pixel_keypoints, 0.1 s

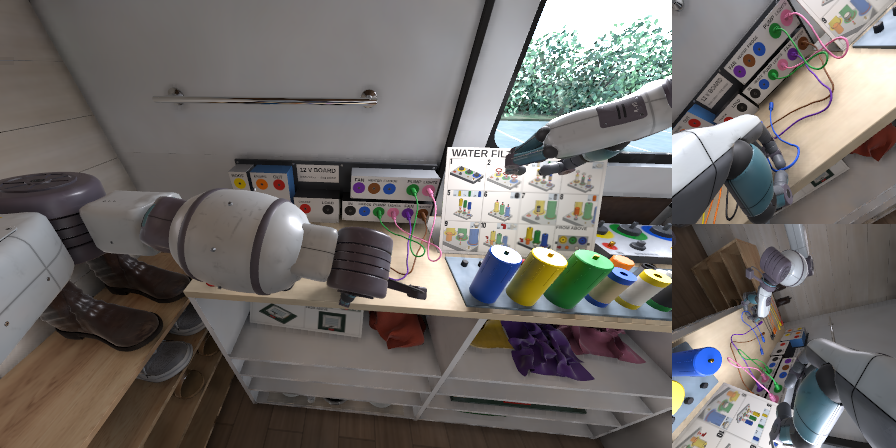R 376 -103 438, 6 25 97, -100 -4 7, 13, tips 24 35 133, 26 82 135, 8 54 93. L 20 164 533, -20 78 59, -8 59 -81, 0, tips 24 -47 133, 27 -70 134, 9 -55 82. Base. Head 0 35. Camera 453, 0 -81 -58

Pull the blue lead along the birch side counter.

R754360499701420499680420500t500499500i500500500m500500500 L520548499507609488508592509t500514501i498487501m500500508 B500500500
